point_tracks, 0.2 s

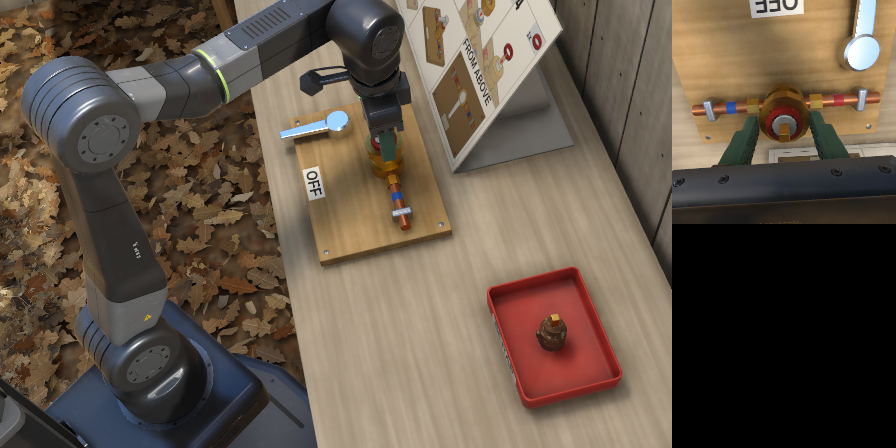R 70 -129 1256, 14 52 84, -20 -82 54, 54. Base. Camera 1090, -14 -52 -84
0: (374.4, 82.1, 1.155)
1: (388.3, 155.0, 1.236)
2: (376.7, 117.2, 1.276)
base: (0.000, 0.000, 0.000)

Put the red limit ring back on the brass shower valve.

0: (372.7, 71.9, 1.139)
1: (386.9, 146.5, 1.219)
2: (375.2, 108.4, 1.259)
